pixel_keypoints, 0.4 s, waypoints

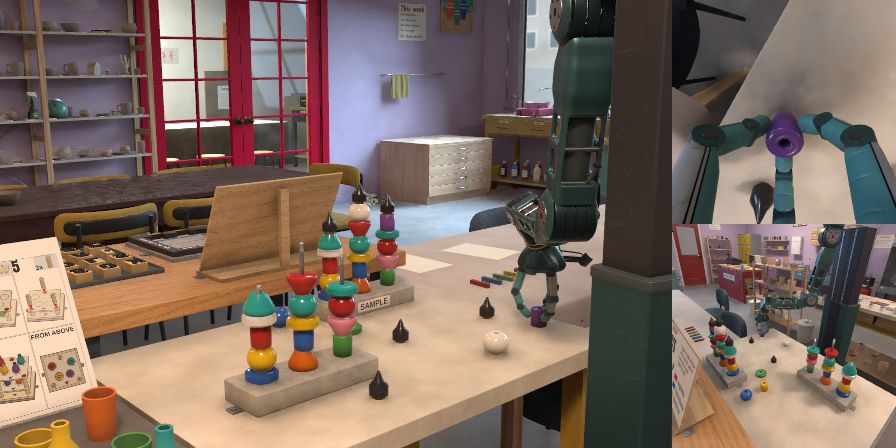R 444 190 1722, 1 98 19, -71 14 -69, 31, tips 0 -23 153, 21 12 154, -21 12 154. Base. Camera 549, -1 -98 -19

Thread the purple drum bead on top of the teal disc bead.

R698536492699614489693619495t500530481i463479470m537479471 B500500500
